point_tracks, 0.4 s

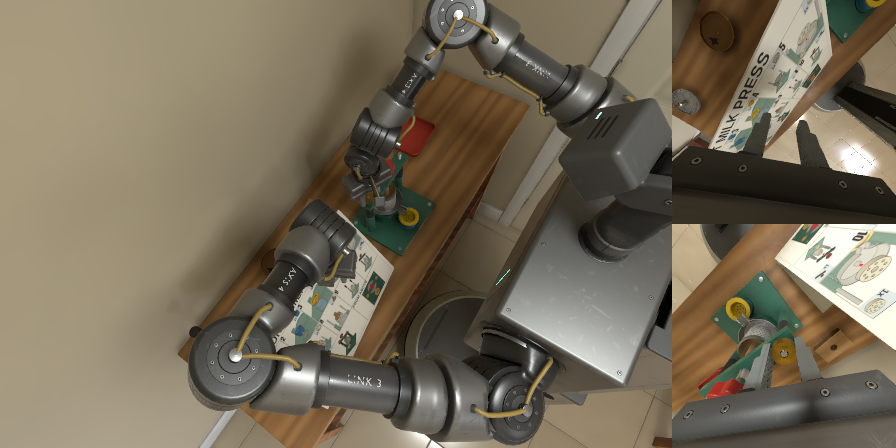R 84 -67 1050, 11 41 91, -86 50 -12, 29. L -5 115 899, 11 40 91, 99 7 -15, 35. Base. Camera 1993, -11 -41 -91
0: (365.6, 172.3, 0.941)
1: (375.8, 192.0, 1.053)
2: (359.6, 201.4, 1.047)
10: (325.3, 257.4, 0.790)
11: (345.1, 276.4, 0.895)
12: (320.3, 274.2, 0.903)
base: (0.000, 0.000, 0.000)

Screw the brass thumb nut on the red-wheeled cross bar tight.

0: (365.7, 172.3, 0.941)
1: (376.1, 197.7, 1.046)
2: (359.5, 195.3, 1.054)
10: (325.4, 257.5, 0.790)
11: (345.1, 276.5, 0.895)
12: (320.3, 274.2, 0.903)
